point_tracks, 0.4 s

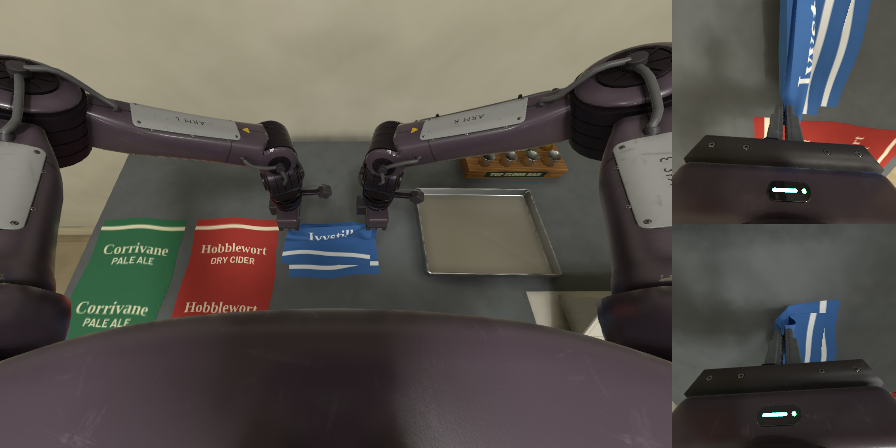R 94 1 723, 0 47 88, 1 88 -47, 4. L -111 2 723, 0 47 88, 1 88 -47, 3. Base. Head 0 62. Camera 730, 0 -47 -89
0: (375.8, 198.8, 0.617)
1: (369.5, 219.5, 0.729)
2: (370.1, 227.3, 0.718)
10: (287.0, 199.3, 0.617)
11: (293.6, 227.5, 0.718)
12: (294.1, 219.9, 0.728)
base: (0.000, 0.000, 0.000)
head: (0.001, 1.082)

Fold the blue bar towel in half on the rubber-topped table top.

0: (373.8, 195.7, 0.657)
1: (368.3, 215.4, 0.769)
2: (368.9, 223.4, 0.757)
10: (289.5, 196.2, 0.656)
11: (295.2, 223.7, 0.756)
12: (295.8, 215.7, 0.768)
head: (0.004, 1.081)
